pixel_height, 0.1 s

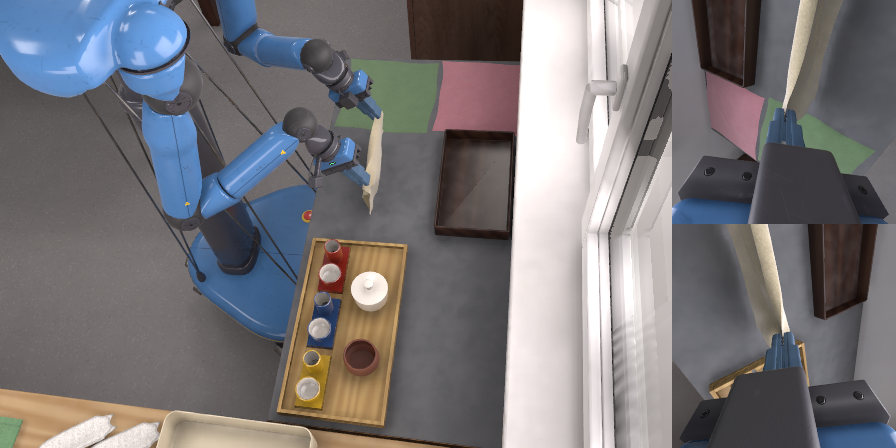R -132 1340 951, 50 86 -8, 85 -51 -14, 2. L -99 1340 1148, 51 86 -9, -85 51 14, 2. Base. Camera 1479, -12 84 52, 99 14 0

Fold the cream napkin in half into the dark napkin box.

R368175153499500494501 L380108153499500495501 B500500500
